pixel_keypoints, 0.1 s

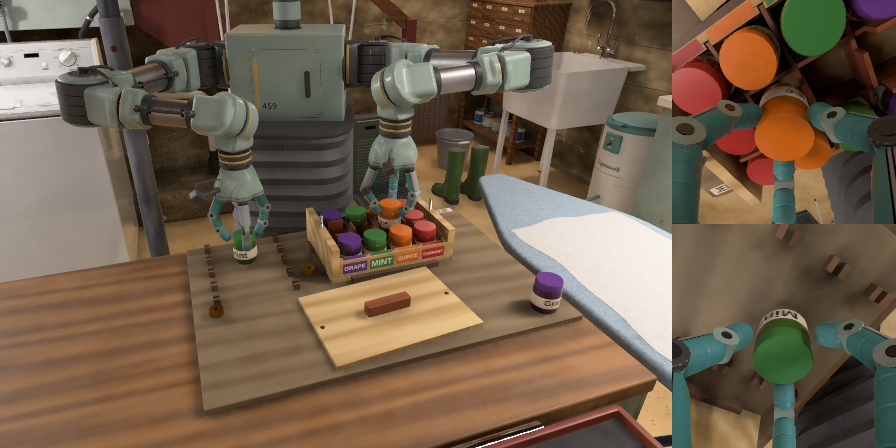R -183 23 976, 1 88 47, -31 -44 84, 54, tips 0 -35 146, 30 17 146, -30 17 146. L 110 -37 993, 0 88 48, -95 15 -28, 39, tips 0 28 146, 23 -13 146, -24 -14 146. Base. Camera 549, -1 -88 -47

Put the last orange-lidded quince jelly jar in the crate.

R402433500411528502405505497t500500500i500500500m500500500 L556398508543483509562478505t500491496i488507495m512507495 B500500500
